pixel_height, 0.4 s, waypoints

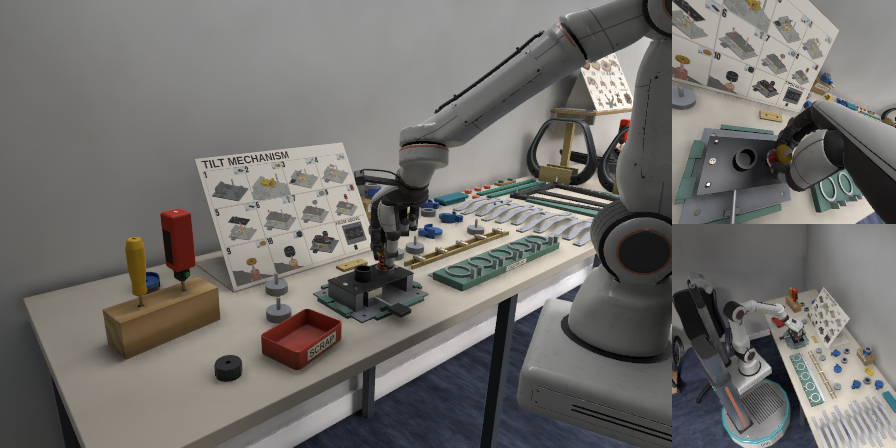R 114 391 978, 0 100 0, -16 0 99, 24, tips 21 43 176, 34 89 178, 9 88 178, -14 57 90, -30 56 81. Base. Camera 476, 0 31 95, 100 -1 0

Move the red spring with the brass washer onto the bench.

R385252091500500500485t501509498i499494498m500497499r500501493l500502495 B500500500
